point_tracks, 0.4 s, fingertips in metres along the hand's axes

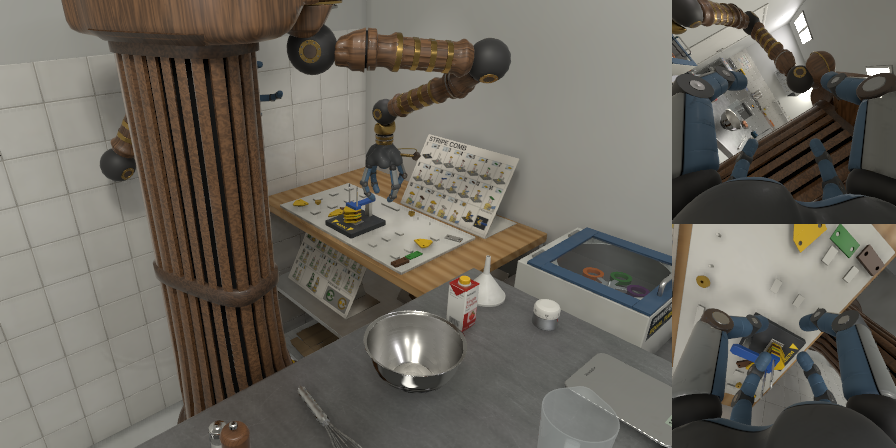R 163 -107 1771, 2 90 44, -90 21 -38, 66, tips 0 -43 179, 43 0 179, 0 43 178, -43 0 179. L -250 -430 1646, 65 2 -76, 1 -100 -1, 138, tips 0 79 179, 78 0 179, 0 -79 179, -78 0 179. Base. Camera 1714, -2 -90 -44
0: (383.0, 158.9, 1.717)
1: (393.0, 189.7, 1.787)
2: (371.4, 194.4, 1.754)
3 thumb: (0.000, -0.043, 0.179)
4 index: (0.043, 0.000, 0.179)
5 middle: (0.000, 0.043, 0.178)
6 ring: (-0.043, 0.000, 0.179)
10: (238.2, 95.4, 1.738)
11: (257.4, 64.3, 1.645)
12: (256.8, 113.6, 1.647)
13 thumb: (0.000, 0.079, 0.179)
14 index: (0.078, 0.000, 0.179)
15 middle: (0.000, -0.079, 0.179)
16 ring: (-0.078, 0.000, 0.179)
base: (0.000, 0.000, 0.000)

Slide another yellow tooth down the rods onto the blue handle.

0: (406.4, 176.4, 1.689)
1: (412.4, 205.7, 1.769)
2: (397.3, 213.6, 1.713)
10: (238.3, 95.4, 1.738)
11: (257.5, 64.3, 1.646)
12: (256.8, 113.6, 1.647)
14 index: (0.079, 0.000, 0.179)
16 ring: (-0.079, 0.000, 0.179)
